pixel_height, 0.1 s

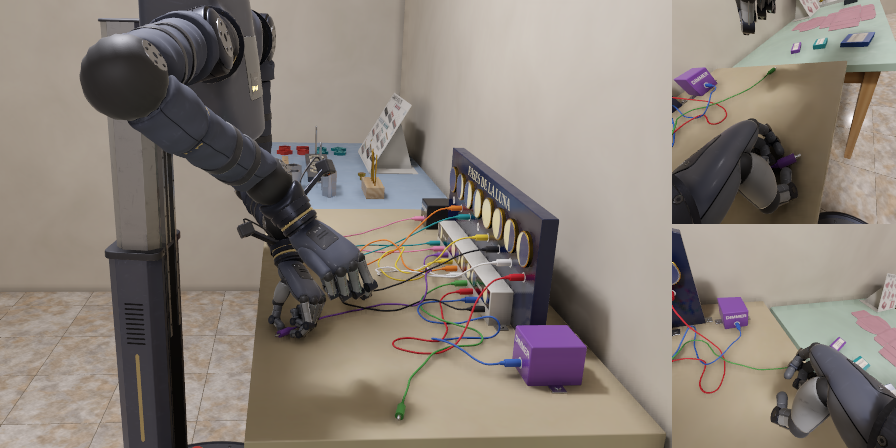R 34 420 978, 23 94 25, 72 1 -70, 10, tips 17 29 106, 17 65 108, 6 43 74, -10 40 66, -21 39 59. L -77 560 1115, -24 94 -25, -72 0 69, 10, tips 17 -29 106, 18 -65 108, 6 -44 74, -10 -40 66, -22 -39 59. Base. Camera 558, 1 30 96, 100 -2 0

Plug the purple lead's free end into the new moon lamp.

R350295138500500500499t499500500i500500501m500500500r500500500l500500500 L285335000500500500494t500496500i500505500m500500500r500500500l500500500 B500500500
